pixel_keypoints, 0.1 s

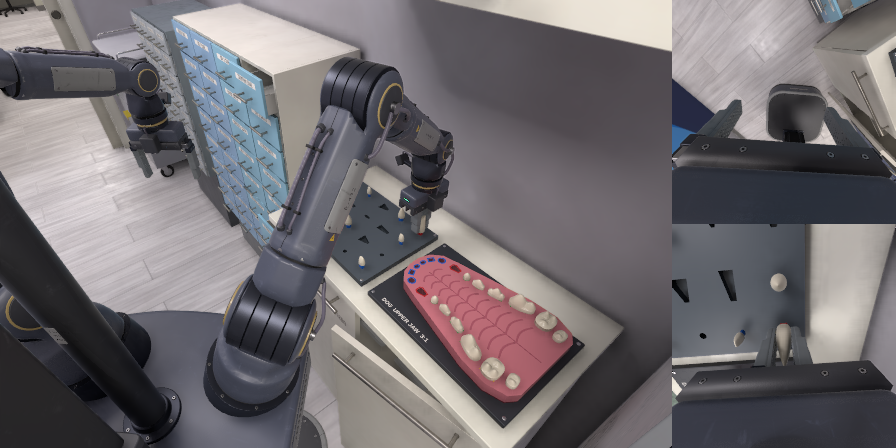R 204 3 946, 4 75 66, 81 -41 42, 18. L -385 -122 911, 4 75 66, 99 4 -11, 110. Base. Camera 1454, -4 -75 -66

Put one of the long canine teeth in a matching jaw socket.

R590432485581495490587490482 L318352500363423500310420500 B500500500
